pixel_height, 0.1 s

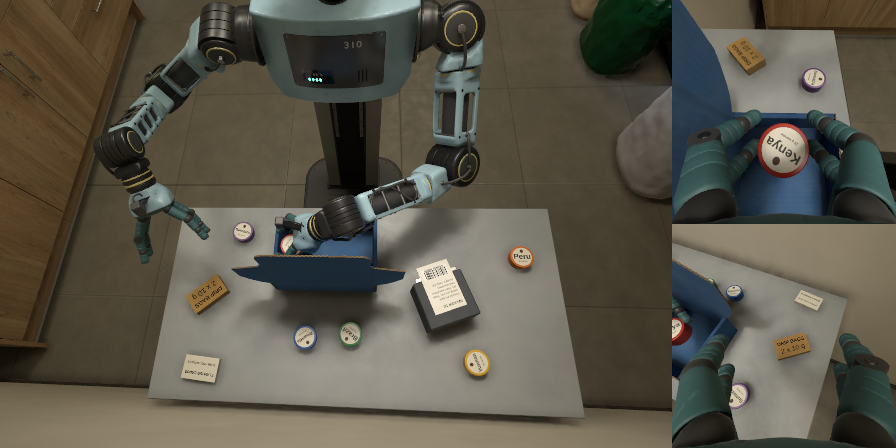R -408 761 269, 27 71 -65, -92 0 -38, 112, tips 19 -66 131, 19 66 131, -19 66 131, -19 -66 131. L -179 840 286, -66 76 2, 3 0 100, 46, tips 19 31 131, 19 -31 131, -19 -33 131, -19 32 131. Base. Camera 966, -7 93 37, 100 7 0

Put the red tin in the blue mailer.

R174242205500500500500t500500500i500500500m500500500r500500500 L287246102500500500501t500500500i500500500m500521495r500479495 B500500500
